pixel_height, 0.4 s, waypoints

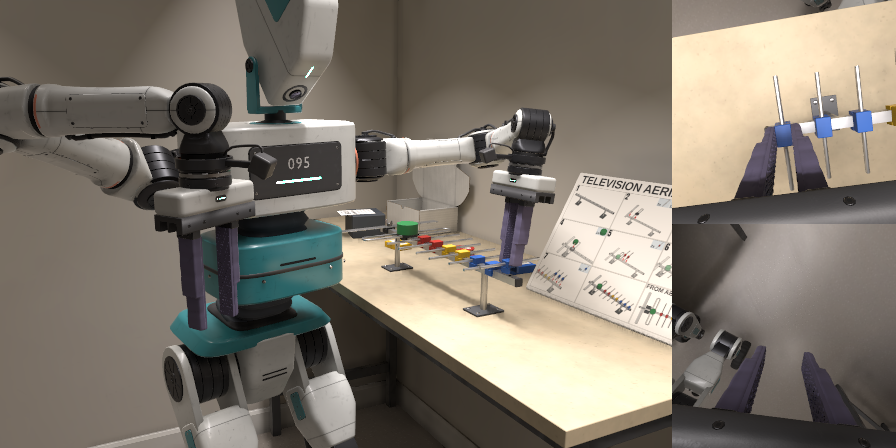R -162 273 739, 0 100 0, -54 0 -84, 46. L 338 317 1140, -12 99 -6, -41 0 91, 19. Base. Camera 452, 0 21 98, 100 1 0

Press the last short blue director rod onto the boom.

R213311180499499500500 L511259131500500500481 B500500500
